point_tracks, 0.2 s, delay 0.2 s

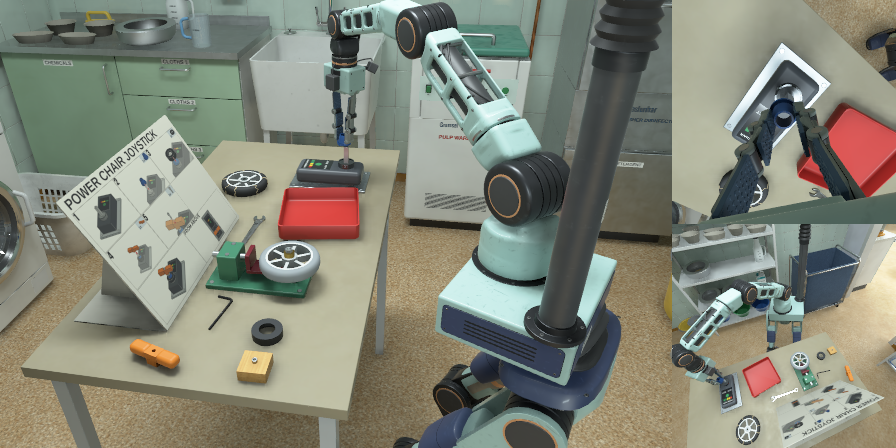R 21 -241 1490, 0 86 51, 67 38 -63, 26. Base. Camera 712, -2 -85 -52
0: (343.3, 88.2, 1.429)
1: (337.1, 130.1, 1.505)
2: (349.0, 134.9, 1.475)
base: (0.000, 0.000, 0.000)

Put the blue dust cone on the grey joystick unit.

0: (345.4, 89.8, 1.426)
1: (339.7, 132.0, 1.501)
2: (350.2, 136.2, 1.475)
